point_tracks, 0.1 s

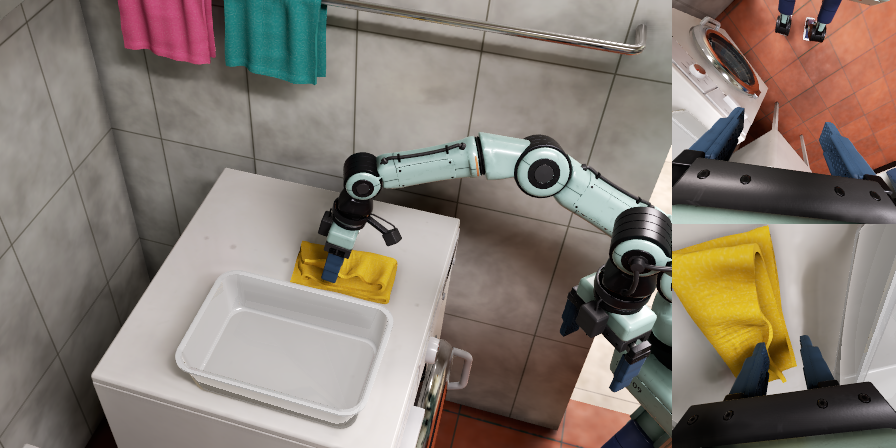R -5 82 1475, -23 74 63, -25 59 -77, 40. L 360 179 1070, -1 71 71, 46 63 -63, 94. Camera 1159, 1 -71 -71
0: (347.3, 219.5, 1.398)
1: (336.1, 256.2, 1.498)
2: (328.2, 276.0, 1.451)
10: (617.0, 296.6, 0.985)
11: (622.5, 383.2, 1.034)
12: (567.5, 322.9, 1.106)

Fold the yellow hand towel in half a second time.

0: (347.1, 210.0, 1.379)
1: (335.8, 247.8, 1.478)
2: (327.8, 267.6, 1.432)
10: (617.0, 296.6, 0.985)
11: (622.5, 383.2, 1.034)
12: (567.5, 322.8, 1.106)
